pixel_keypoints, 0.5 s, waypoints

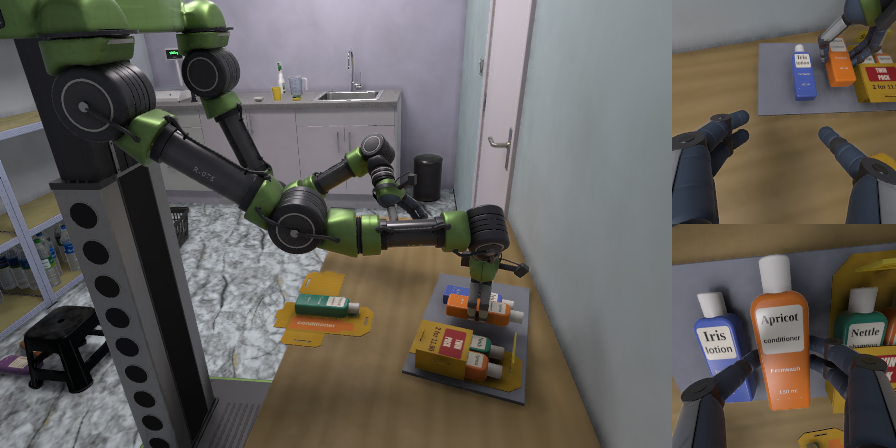R 315 183 925, 6 90 43, -39 42 -82, 44, tips 0 -30 145, 12 31 146, -12 31 146. L 202 17 1076, 57 82 3, -52 38 -76, 76, tips 0 47 146, 12 -46 147, -12 -46 147. Base. Camera 1435, -5 -90 -43

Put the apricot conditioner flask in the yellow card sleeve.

R551540490553602485548621496t500516495i500486497m500485497 L551451500569521497584496502t500501500i500500500m500500500 B500500500
